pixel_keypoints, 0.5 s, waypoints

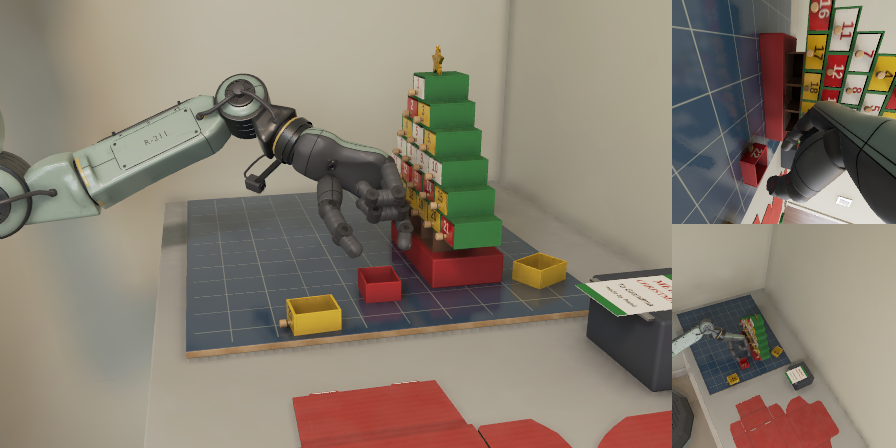R 53 22 874, 28 80 -54, 94 -12 32, 29, tips 19 23 149, 19 90 150, 8 52 89, -13 49 80. Base. Camera 363, -1 -95 -31

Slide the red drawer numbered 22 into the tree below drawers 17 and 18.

R522420510517529508558525499t500501500i500500500m500500500r500500500 B499500500
